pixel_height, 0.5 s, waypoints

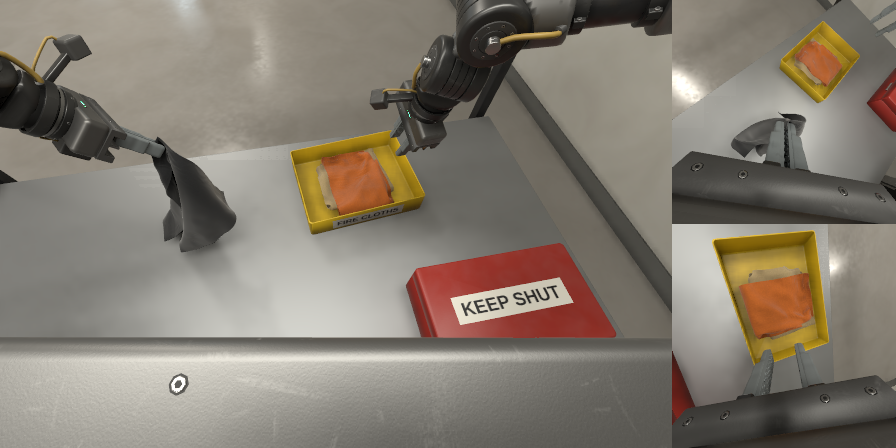R 129 462 446, -16 95 28, -26 -31 91, 31. L -298 374 349, 41 84 34, 71 -6 -70, 3. Base. Head 0 61. Camera 673, 0 87 48, 100 0 0

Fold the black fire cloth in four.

R398141211 L157109347507511532497 B500500500
